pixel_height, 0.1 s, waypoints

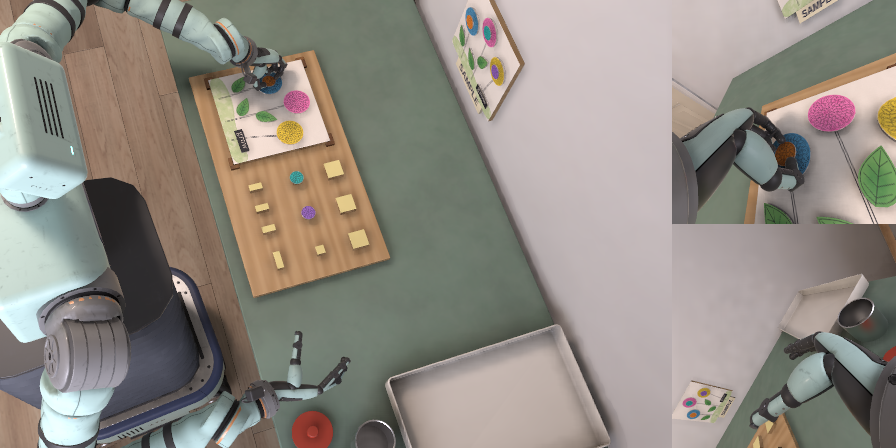R 92 1264 271, 41 -5 91, 85 38 -36, 81, tips 13 -10 103, 18 89 104, 3 90 105. L -17 1433 915, 10 97 -21, -73 -8 -68, 14, tips 14 -20 91, 15 -56 92, 5 -37 58. Base. Camera 1465, 9 92 37, 100 -9 0

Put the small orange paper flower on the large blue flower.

R320349202500500500500 L269083026500500500498t500500499i500501499m500500500 B500500500
